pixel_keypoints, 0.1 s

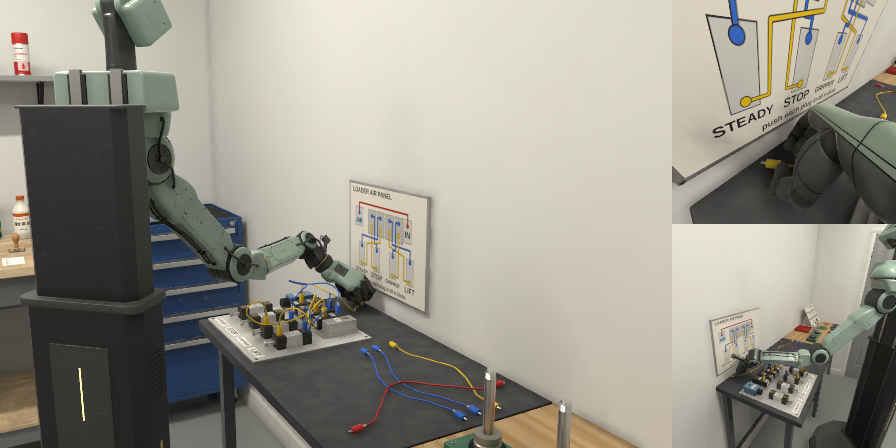R 73 243 2075, 26 78 57, 85 9 -52, 12, tips 22 34 129, 23 78 130, 8 53 89, -13 48 80. Base. Camera 651, 0 -98 -19

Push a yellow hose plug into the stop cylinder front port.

R512574500516613501527616499t500499500i500501500m500500500r500500499 B500500500
